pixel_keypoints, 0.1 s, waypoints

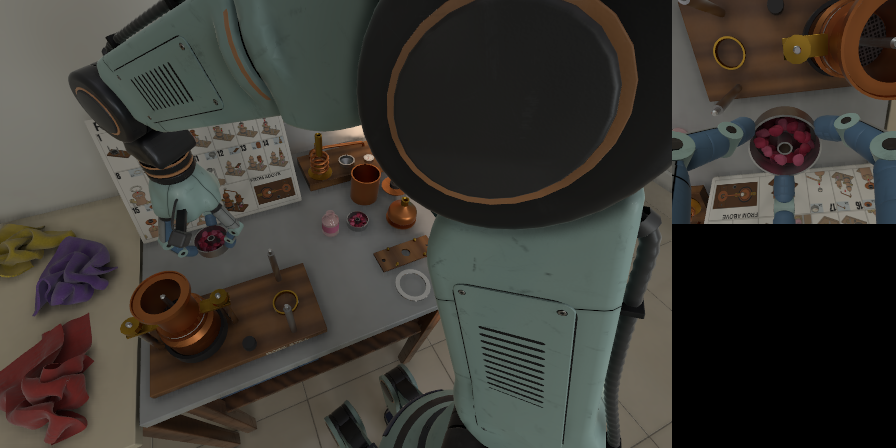R -213 21 507, 0 62 79, -96 -21 16, 51, tips 0 -33 146, 30 17 146, -28 17 146. Base. Camera 627, 0 -63 -78

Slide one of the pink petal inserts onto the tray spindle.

R314468401366550422333539415t500510497i486493496m513492495
